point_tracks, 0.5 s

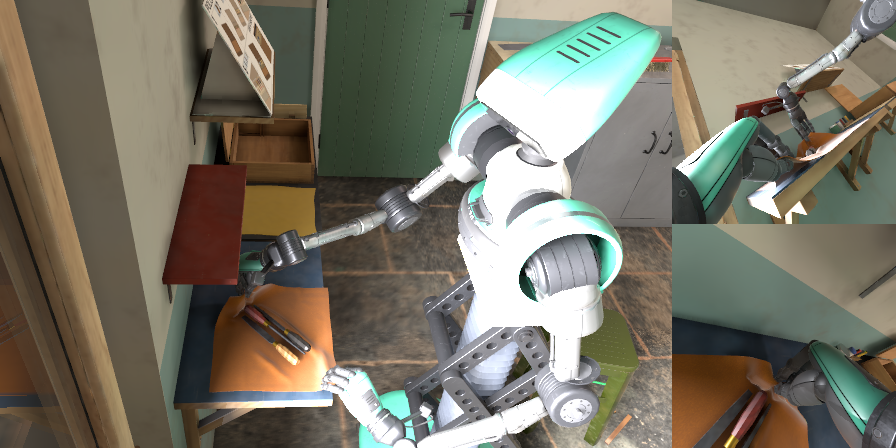R -224 166 1390, -15 76 63, -87 -40 28, 0, tips 15 40 125, 22 51 126, 2 48 125, -13 47 122, -28 49 109. L -2 332 1251, -66 -10 74, 23 92 32, 0, tips 14 -40 125, 21 -50 126, 4 -48 126, -13 -47 122, -28 -49 110. Base. Camera 1063, 7 -78 -62
0: (246.0, 255.1, 1.315)
1: (247.0, 292.5, 1.387)
2: (240.3, 288.9, 1.393)
3: (0.015, 0.040, 0.125)
4: (0.022, 0.051, 0.126)
5: (0.002, 0.048, 0.125)
6: (-0.013, 0.047, 0.122)
7: (-0.028, 0.049, 0.109)
10: (372.8, 391.1, 1.162)
11: (335.2, 377.6, 1.254)
12: (333.1, 370.1, 1.248)
13: (0.014, -0.040, 0.125)
14: (0.021, -0.050, 0.126)
15: (0.004, -0.048, 0.126)
16: (-0.013, -0.047, 0.122)
17: (-0.028, -0.049, 0.110)
base: (0.000, 0.000, 0.000)

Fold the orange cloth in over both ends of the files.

0: (261.2, 273.5, 1.295)
1: (257.7, 308.4, 1.372)
2: (251.7, 303.3, 1.379)
3: (0.016, 0.053, 0.121)
4: (0.020, 0.045, 0.124)
5: (0.004, 0.048, 0.124)
6: (-0.013, 0.051, 0.122)
7: (-0.028, 0.053, 0.109)
10: (372.8, 391.2, 1.162)
11: (335.2, 377.8, 1.254)
12: (333.1, 370.2, 1.248)
13: (0.019, -0.073, 0.109)
14: (0.019, -0.031, 0.117)
15: (0.005, -0.038, 0.120)
16: (-0.013, -0.048, 0.122)
17: (-0.028, -0.050, 0.110)
